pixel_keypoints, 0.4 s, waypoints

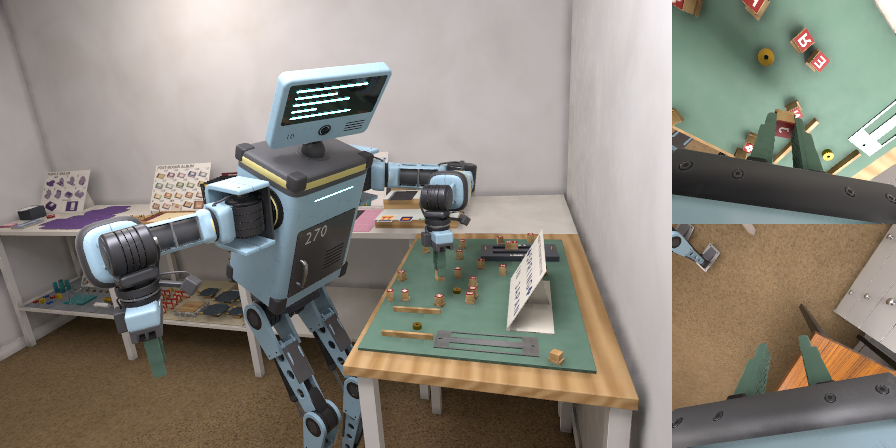R -304 238 796, 12 95 29, 34 24 -91, 36. L 291 130 1298, 9 97 24, 9 23 -97, 19. Base. Camera 633, -11 -95 -29

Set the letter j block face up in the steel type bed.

R306611500323693500323718500 L627489554632549560626547540 B500500500
